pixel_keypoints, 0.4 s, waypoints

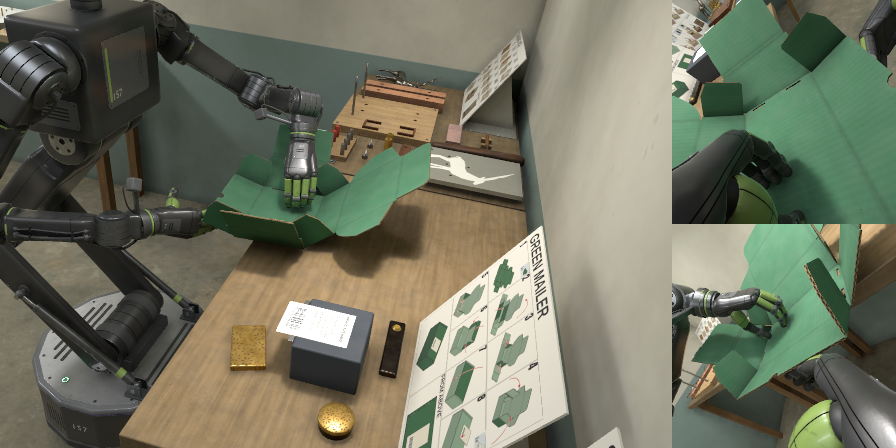R -322 -57 1281, 15 -46 88, 94 33 1, 96, tips 15 -12 123, 21 105 124, 4 106 125, -12 106 122, -28 105 102. L -107 -66 1322, -10 79 61, -1 -61 79, 36, tips 15 -22 124, 21 -73 126, 4 -72 125, -12 -73 121, -27 -75 109. Base. Camera 1507, 10 -84 -54

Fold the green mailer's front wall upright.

R355467469347426474396450477i500500501m500500501r499500500l500500500 L457401504455451507454475504t500500500i501491501m500499500r500500500l500500500 B500500500
